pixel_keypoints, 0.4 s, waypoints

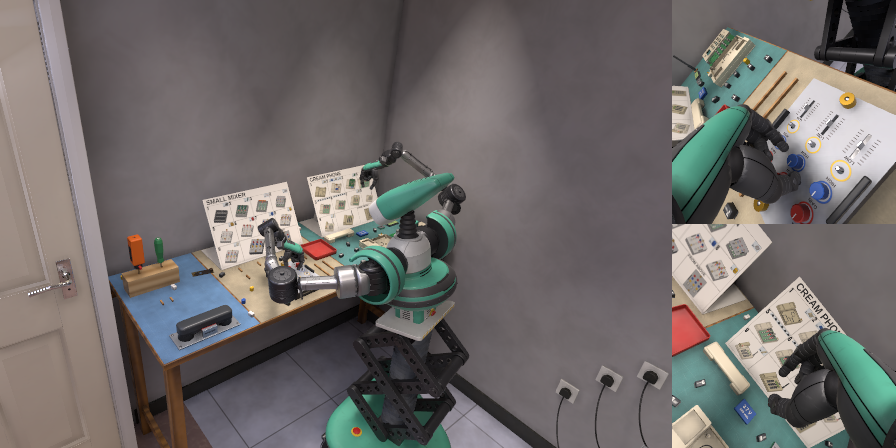R 146 -176 2082, -11 88 45, -88 -30 38, 13, tips 15 28 124, 15 67 126, 7 44 74, -10 40 66, -21 39 59. L -174 180 1839, -9 89 46, -92 11 -39, 15, tips 15 -26 125, 15 -69 125, 7 -43 72, -10 -41 63, -21 -39 57. Base. Camera 1065, 8 -89 -45

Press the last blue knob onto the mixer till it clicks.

R534405500t500501500i500500500m500499500r500500500l500500500 L458523497452563496462560499t500500500i500501500m499500501r500501502l500500502 B500500500
